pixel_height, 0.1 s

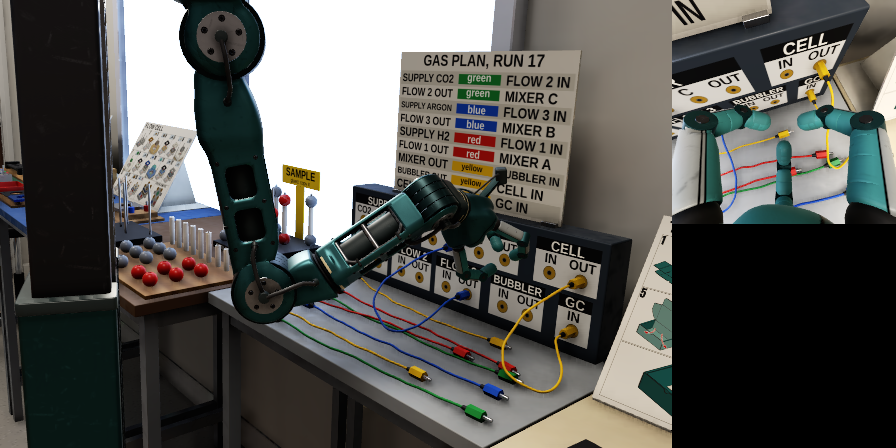R 293 291 1049, 68 66 34, 2 44 -90, 34, tips 0 -25 136, 22 13 136, -22 13 136. Base. Camera 456, 1 22 98, 100 -3 0

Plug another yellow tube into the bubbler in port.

R494272139469496503501t500501500i500500500m499501500 B500500500
